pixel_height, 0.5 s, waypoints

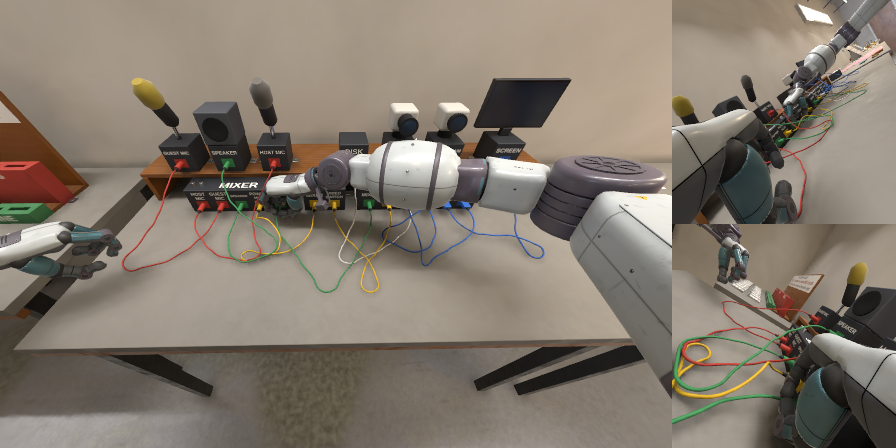R -177 459 503, -33 94 10, -91 -34 22, 0, tips 24 47 133, 28 67 136, 9 54 85. L -511 417 304, 39 86 32, -68 51 -53, 9, tips 24 -38 133, 26 -79 135, 8 -54 93. Base. Head 0 45. Camera 484, 0 71 71, 100 0 0

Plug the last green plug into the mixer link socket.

R277212027513499498500t501507497i501492495m500500500 L111258067500500500501t500500500i500500500m500501500
